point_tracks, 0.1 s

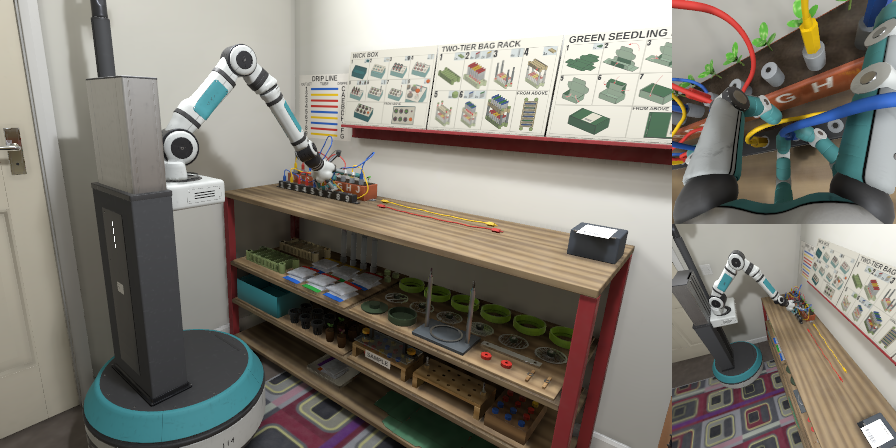R -10 -176 1864, 42 43 80, -28 90 -33, 20, tips 0 -18 132, 113 -36 129, 12 15 132, -11 13 131, -113 -37 129. Base. Camera 1173, 2 -96 -27
0: (320.2, 168.0, 1.768)
1: (333.9, 178.6, 1.871)
2: (331.3, 186.5, 1.858)
3: (0.000, -0.018, 0.132)
4: (0.113, -0.036, 0.129)
5: (0.012, 0.015, 0.132)
6: (-0.011, 0.013, 0.131)
7: (-0.113, -0.037, 0.129)
base: (0.000, 0.000, 0.000)

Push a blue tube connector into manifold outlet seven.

0: (319.8, 168.6, 1.771)
1: (333.3, 179.9, 1.873)
2: (330.6, 187.9, 1.858)
5: (-0.008, 0.016, 0.125)
6: (0.009, 0.016, 0.122)
